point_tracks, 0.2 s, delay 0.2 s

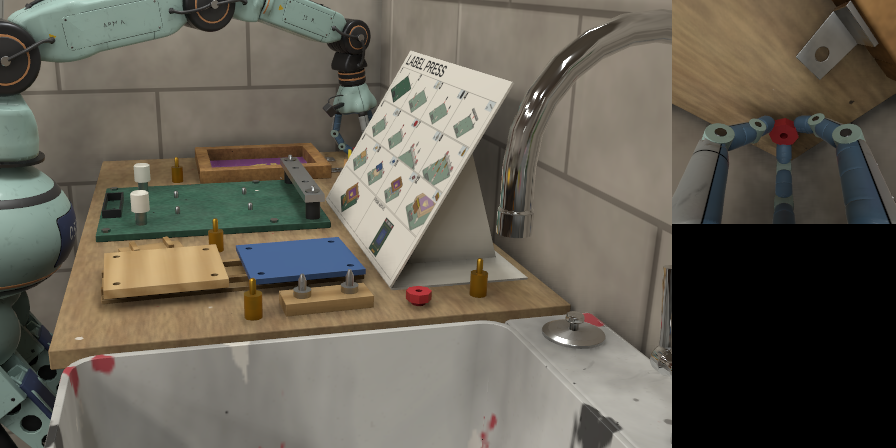R 53 -170 1761, 11 91 40, -38 -33 86, 25, tips 0 -20 146, 18 11 146, -18 10 146. Base. Camera 391, 1 -95 -30
0: (353.0, 95.3, 1.713)
1: (362.5, 149.9, 1.741)
2: (354.3, 144.8, 1.780)
3: (0.000, -0.020, 0.146)
4: (0.018, 0.011, 0.146)
5: (-0.018, 0.010, 0.146)
base: (0.000, 0.000, 0.000)

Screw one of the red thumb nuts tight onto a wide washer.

0: (343.9, 85.5, 1.658)
1: (352.4, 141.0, 1.695)
2: (345.0, 138.0, 1.719)
3: (0.000, -0.008, 0.141)
4: (0.003, 0.002, 0.138)
5: (-0.003, 0.001, 0.138)
